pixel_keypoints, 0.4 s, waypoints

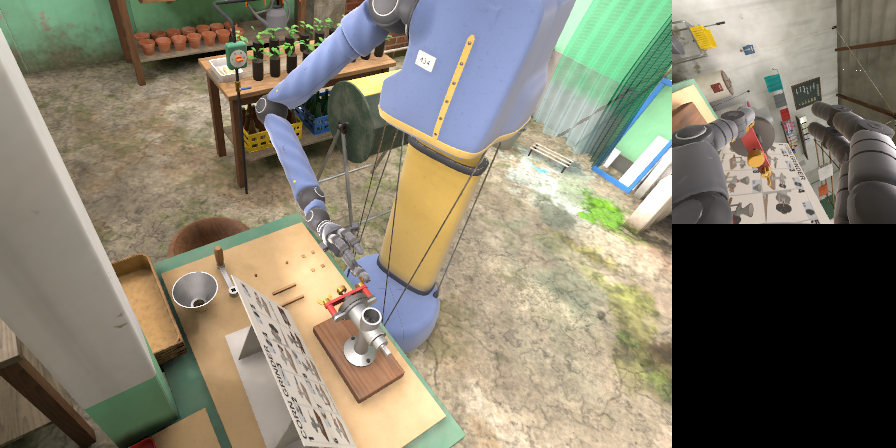R 60 106 1112, 45 45 -77, -33 -72 -61, 73, tips 0 -51 177, 15 45 178, -15 45 178. Base. Camera 1964, 9 -69 -72

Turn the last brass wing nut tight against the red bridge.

R497525490523574487513542491t500506500i500500500m500500500 B500500500
